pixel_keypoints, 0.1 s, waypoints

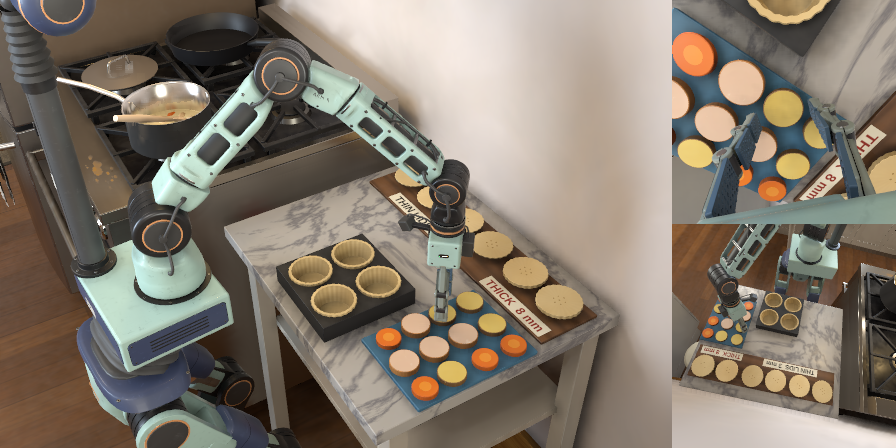R 213 149 1553, 5 79 62, 22 -61 76, 64. Base. Camera 1941, -4 -79 -62

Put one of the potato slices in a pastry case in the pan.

R607554507602643507607600507 B500501500
